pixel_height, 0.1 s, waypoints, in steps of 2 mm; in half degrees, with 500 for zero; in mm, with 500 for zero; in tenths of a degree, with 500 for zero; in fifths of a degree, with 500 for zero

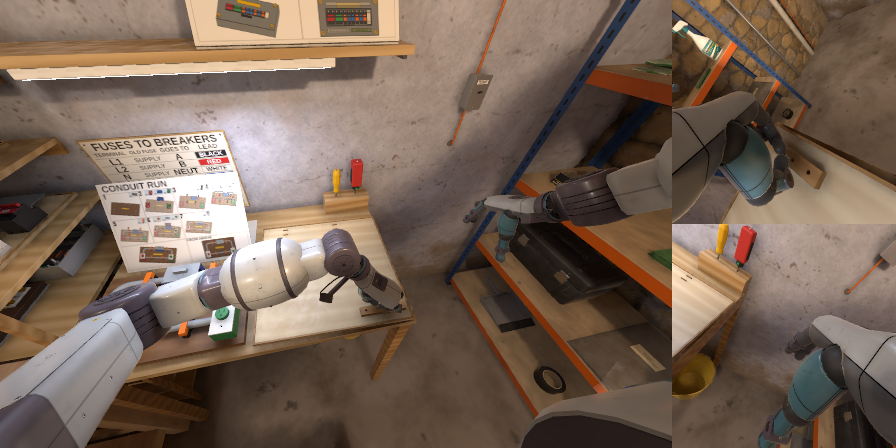R 416 467 422, 0 100 0, -14 0 99, 119, tips 21 -14 152, 30 130 154, 6 130 155. L 125 626 298, 8 98 19, -93 0 36, 0, tips 24 -47 133, 27 -69 135, 9 -53 80. Base. Head -8 45. Camera 1528, 0 71 71, 100 0 0

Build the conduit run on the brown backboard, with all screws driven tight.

R484234531 L378299463500499500500t501496498i501503498m500498498 B500500500
